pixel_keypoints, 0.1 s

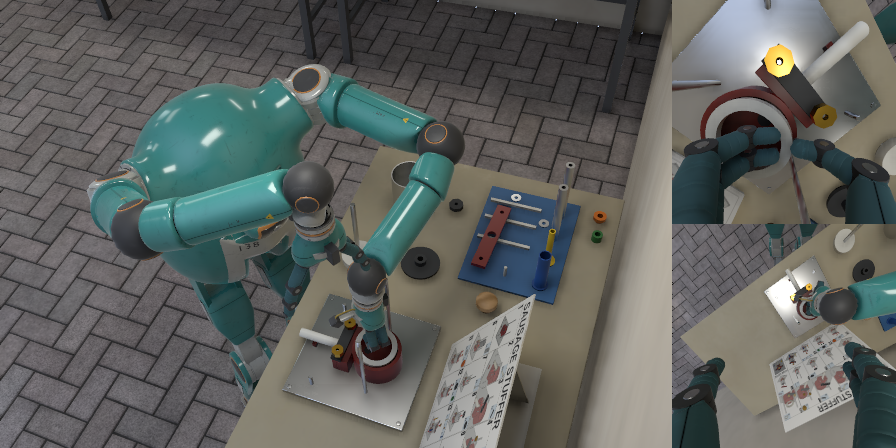R -16 97 1238, 9 63 77, 79 -52 33, 126, tips 0 -75 146, 12 74 147, -12 74 147. L 70 228 1603, 6 56 83, -39 -75 53, 9, tips 0 15 129, 12 -11 131, -12 -12 131. Base. Camera 1463, -10 -63 -77

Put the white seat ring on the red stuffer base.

R481519500 L531622503530656501534668504t500495498i500506497m500505497 B500500500
